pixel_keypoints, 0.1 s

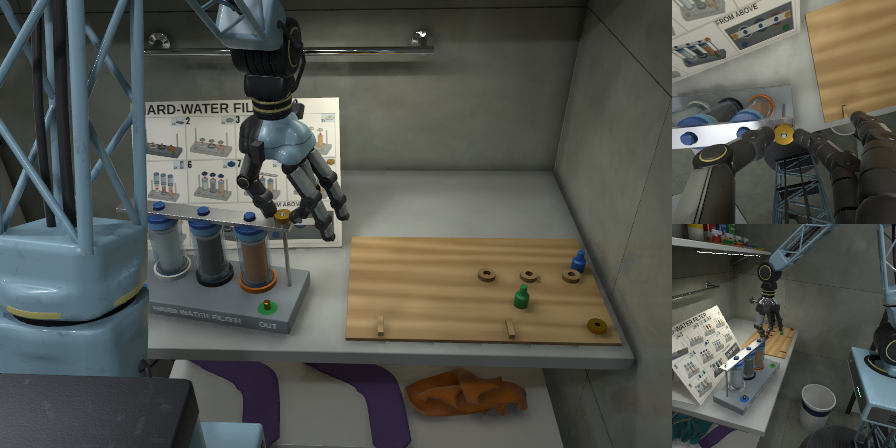R -89 -25 1036, 3 81 58, 92 20 -32, 23, tips 0 -24 175, 30 95 176, 0 22 178, -30 95 177. Base. Camera 780, -3 -81 -58

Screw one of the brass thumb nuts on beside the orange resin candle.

R440381500439471501451482498t500512496i500499500m500481493r500499500 B500500500
